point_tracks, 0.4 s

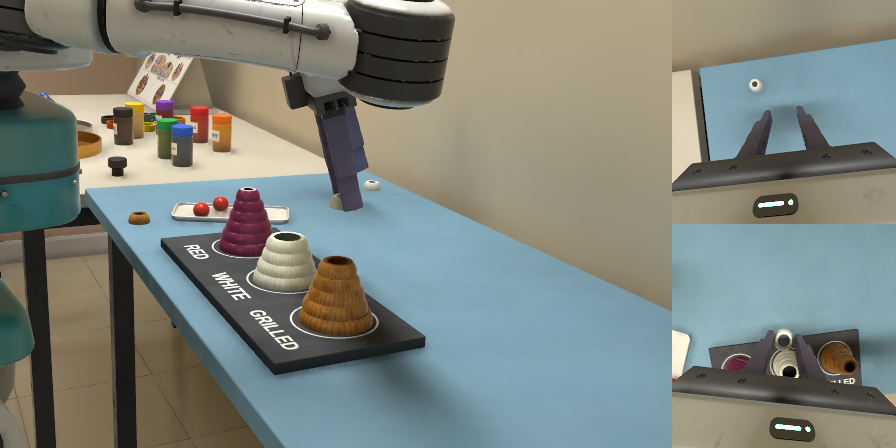R 14 -36 980, 21 92 34, 21 30 -93, 39. L 28 -111 1369, 26 86 44, 47 28 -84, 47. Camera 361, 5 -96 -29
0: (325.2, 99.8, 0.939)
1: (341.0, 187.6, 1.007)
2: (351.3, 199.9, 0.952)
10: (332.7, 94.3, 1.316)
11: (360.6, 163.0, 1.341)
12: (341.8, 154.8, 1.396)

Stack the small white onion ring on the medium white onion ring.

0: (275.7, 110.7, 0.912)
1: (297.0, 201.3, 0.977)
2: (300.6, 214.4, 0.922)
10: (347.8, 107.3, 1.391)
11: (379.4, 168.8, 1.422)
12: (360.0, 161.0, 1.476)
